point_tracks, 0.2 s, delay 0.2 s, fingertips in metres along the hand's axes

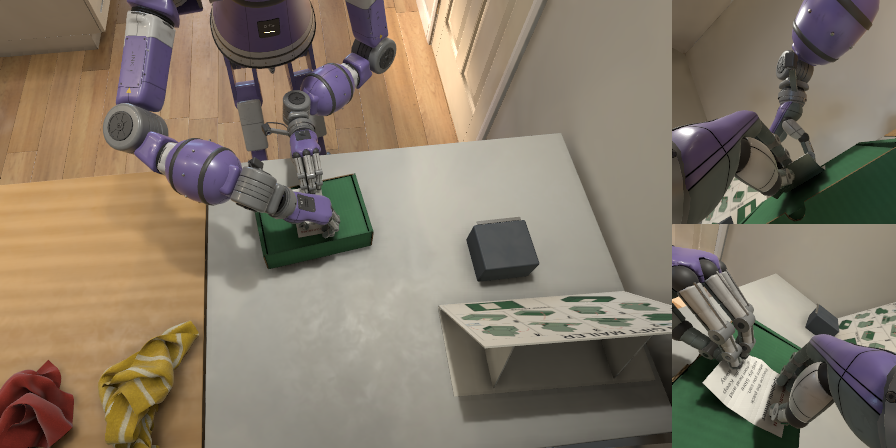R -47 1 1056, 1 46 89, 99 -12 5, 26, tips 15 26 124, 21 67 125, 5 67 125, -13 67 121. L -65 -79 1077, 18 98 9, -12 -7 99, 0, tips 15 -40 123, 21 -53 125, 5 -54 126, -11 -46 119. Base. Camera 1030, -1 -46 -89
0: (311.0, 195.8, 0.950)
1: (303.7, 224.7, 1.055)
2: (324.1, 222.2, 1.057)
3 thumb: (0.015, 0.026, 0.124)
4 index: (0.021, 0.067, 0.125)
5 middle: (0.005, 0.067, 0.125)
6 ring: (-0.013, 0.067, 0.121)
10: (296.5, 135.2, 1.066)
11: (306.0, 188.2, 1.087)
12: (306.5, 188.2, 1.067)
13 thumb: (0.015, -0.040, 0.123)
14 index: (0.021, -0.053, 0.125)
15 middle: (0.005, -0.054, 0.126)
16 ring: (-0.011, -0.046, 0.119)
base: (0.000, 0.000, 0.000)

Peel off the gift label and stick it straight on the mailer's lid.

0: (310.6, 197.5, 0.955)
1: (303.6, 225.9, 1.060)
2: (323.5, 223.5, 1.063)
3 thumb: (0.015, 0.027, 0.124)
4 index: (0.020, 0.067, 0.125)
5 middle: (0.004, 0.067, 0.126)
10: (296.5, 135.5, 1.065)
11: (305.8, 188.4, 1.101)
12: (307.1, 188.5, 1.052)
13 thumb: (0.015, -0.020, 0.124)
14 index: (0.021, -0.067, 0.125)
15 middle: (0.004, -0.068, 0.126)
16 ring: (-0.012, -0.064, 0.121)
